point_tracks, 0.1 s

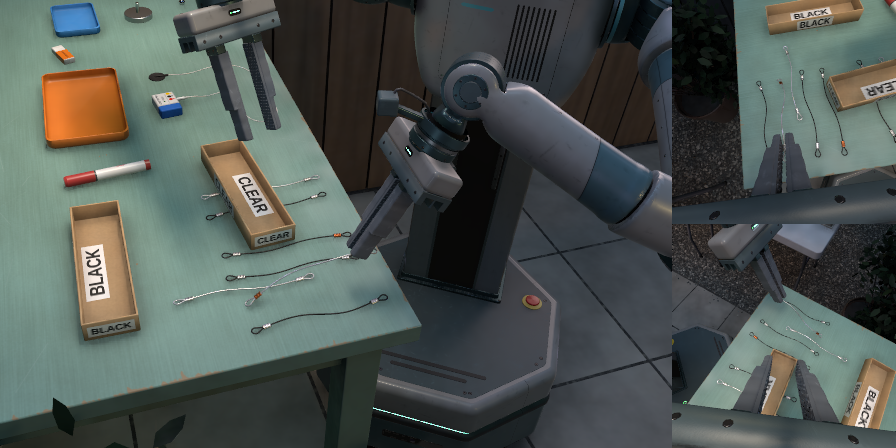R -106 -133 1011, 24 91 33, -75 39 -53, 36. L 33 28 992, -50 74 45, -30 -63 71, 6. Camera 741, 6 -76 -65
0: (231.4, 37.2, 0.972)
1: (273.3, 118.6, 1.026)
2: (240.1, 131.8, 0.997)
10: (408.8, 175.0, 0.939)
11: (356.3, 238.0, 1.002)
12: (362.7, 250.8, 0.983)

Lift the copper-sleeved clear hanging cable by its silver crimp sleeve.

0: (231.3, 37.4, 0.972)
1: (273.2, 118.8, 1.026)
2: (240.0, 132.0, 0.997)
10: (410.0, 146.0, 0.913)
11: (351.4, 206.7, 0.978)
12: (353.7, 216.6, 0.963)
